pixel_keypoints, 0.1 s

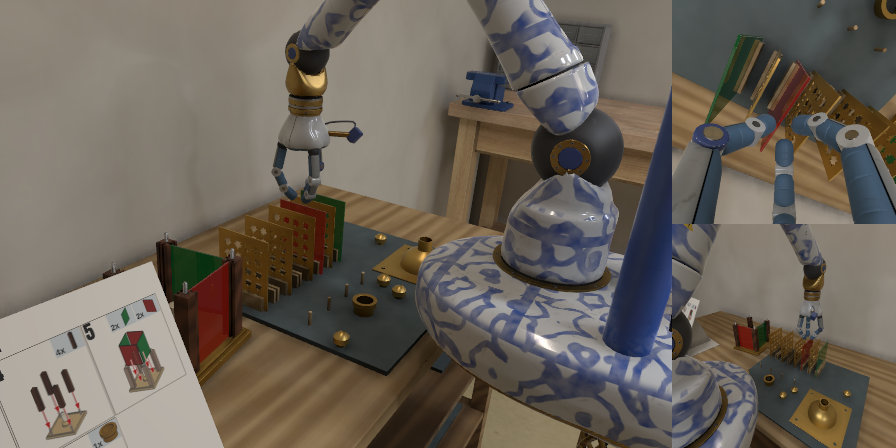R -62 -57 1102, -6 92 39, -52 31 -80, 18, tips 0 -17 147, 14 9 146, -14 9 146. Base. Camera 542, 6 -92 -39

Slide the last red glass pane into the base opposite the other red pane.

R468372508469463505460470509t500500500i500500500m501500500 B500500500
